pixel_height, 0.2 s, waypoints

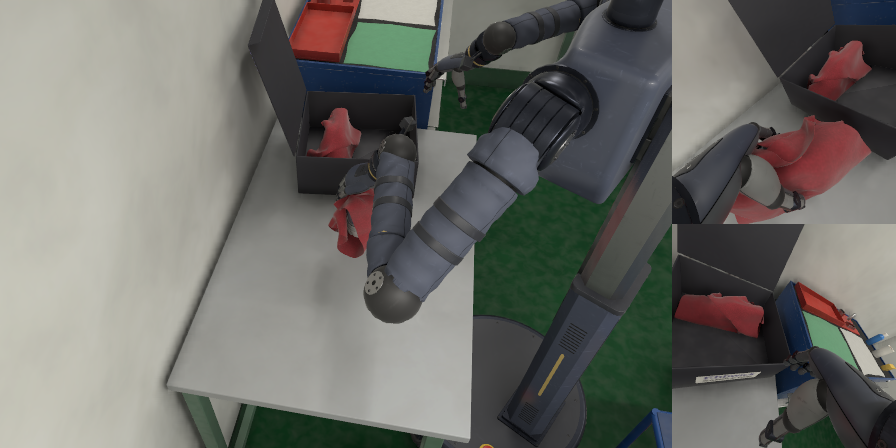R 286 852 1236, 0 100 0, -75 0 66, 96, tips 15 -9 124, 21 103 125, 4 103 125, -13 103 122, -28 102 104. L 79 905 913, 24 96 12, 88 -17 -44, 74, tips 15 -3 126, 21 -93 126, 4 -91 125, -13 -90 121, -28 -106 101. Base. Camera 1055, 0 74 68, 100 0 0

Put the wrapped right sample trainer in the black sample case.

R444095202t500500500i500501500m500500499r500500500l500500500 L372175194500497500485t500484501i500510501m500508499r500502500l500500500 B500500500
